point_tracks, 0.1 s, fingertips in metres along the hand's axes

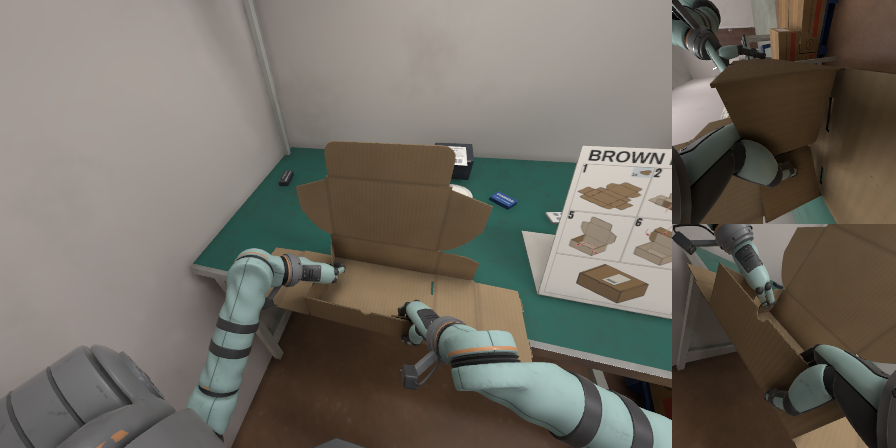R 135 208 498, -10 67 74, -10 -75 66, 8, tips 18 29 104, 18 54 104, 3 46 106. L -7 101 609, 31 -8 95, -95 -12 30, 0, tips 13 -35 104, 18 -44 106, 6 -43 103. Base. Head 34 35. Camera 1312, -11 -72 -69
0: (427.8, 303.9, 0.409)
1: (407.1, 338.4, 0.488)
2: (403.0, 323.5, 0.507)
3 thumb: (0.018, 0.029, 0.104)
4 index: (0.018, 0.054, 0.104)
5 middle: (0.003, 0.046, 0.106)
10: (311.9, 280.3, 0.496)
11: (328.0, 265.0, 0.612)
12: (335.9, 266.4, 0.606)
13 thumb: (0.013, -0.035, 0.104)
14 index: (0.018, -0.044, 0.106)
15 middle: (0.006, -0.043, 0.103)
base: (0.000, 0.000, 0.000)
head: (0.585, 0.603)

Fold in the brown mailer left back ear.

0: (430.3, 296.0, 0.393)
1: (409.5, 336.8, 0.468)
2: (403.2, 314.3, 0.496)
3 thumb: (0.016, 0.021, 0.104)
4 index: (0.018, 0.063, 0.105)
5 middle: (0.004, 0.057, 0.106)
10: (312.9, 279.8, 0.500)
11: (329.1, 265.3, 0.617)
12: (337.0, 266.8, 0.611)
13 thumb: (0.019, -0.072, 0.079)
14 index: (0.014, -0.015, 0.088)
15 middle: (0.005, -0.032, 0.096)
head: (0.584, 0.603)
